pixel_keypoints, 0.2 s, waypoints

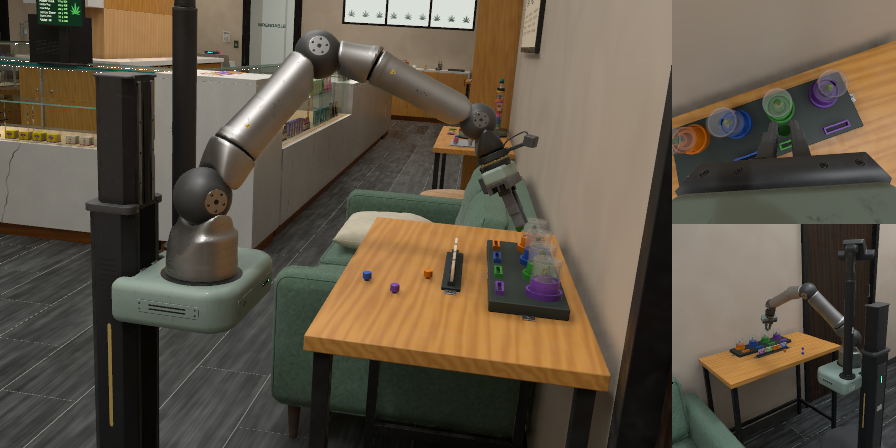R 385 -8 1503, 39 92 1, -44 20 -88, 17. Base. Camera 488, 6 -97 -25

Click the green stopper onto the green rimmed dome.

R682411492706488488704491494 B500500500
